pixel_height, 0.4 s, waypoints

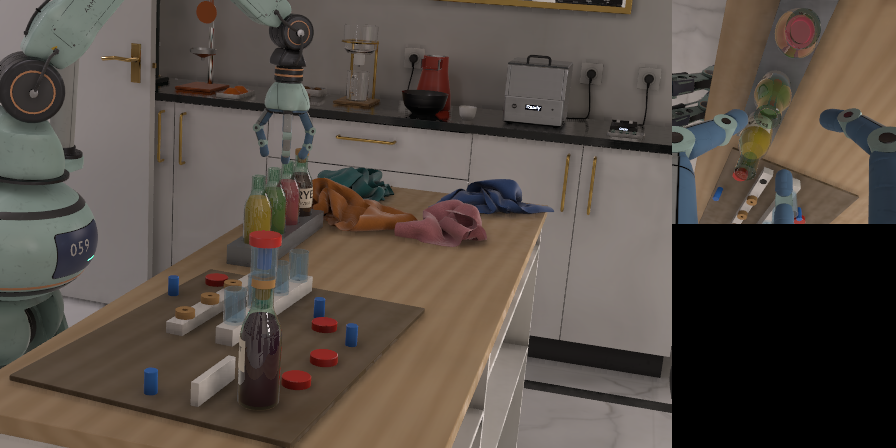R -84 392 2081, -1 100 -2, 91 0 -41, 74, tips 0 -45 146, 39 22 147, -39 23 147. Base. Camera 604, 2 25 97, 100 -6 0

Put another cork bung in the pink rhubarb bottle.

R266174194500500500501t500499500i501500499m499501499
